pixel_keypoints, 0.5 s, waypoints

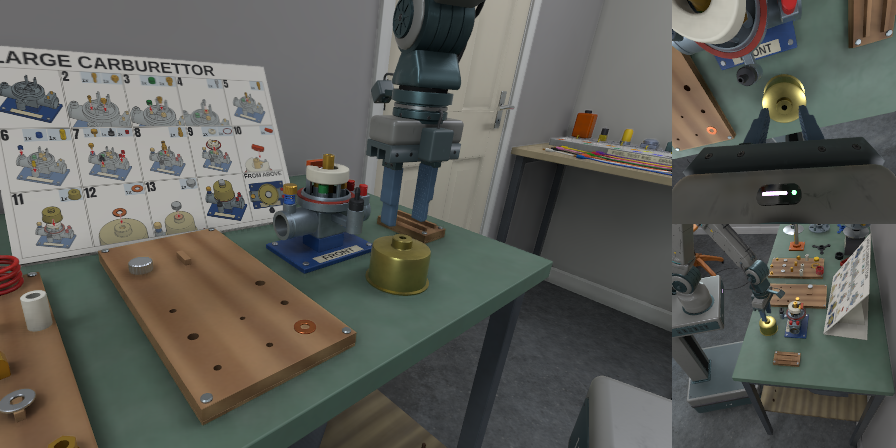R 90 -14 511, -8 93 36, 86 -13 50, 42. Camera 243, 7 -93 -36

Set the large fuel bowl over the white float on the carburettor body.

R578381519547521517583511516
